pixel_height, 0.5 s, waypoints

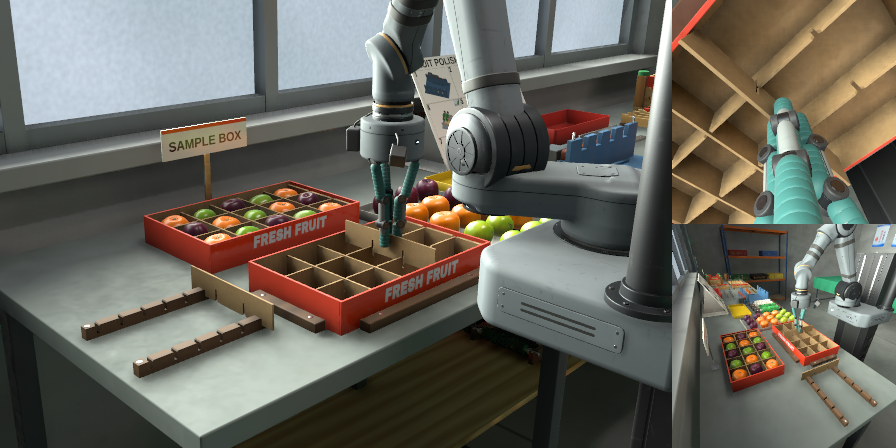R 92 432 1186, 1 100 -1, 71 0 70, 8. Base. Camera 497, 0 33 95, 100 -1 0

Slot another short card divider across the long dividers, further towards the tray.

R388250043500500500499
